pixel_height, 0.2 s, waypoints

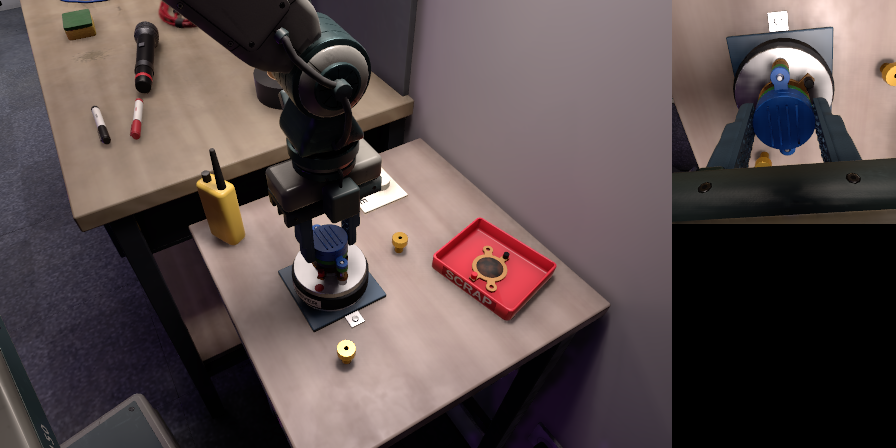R -19 426 375, 0 100 0, 87 0 48, 44. Base. Camera 511, -2 73 69, 100 2 0

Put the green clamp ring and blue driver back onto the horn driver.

R328244080500500500491 B500500500
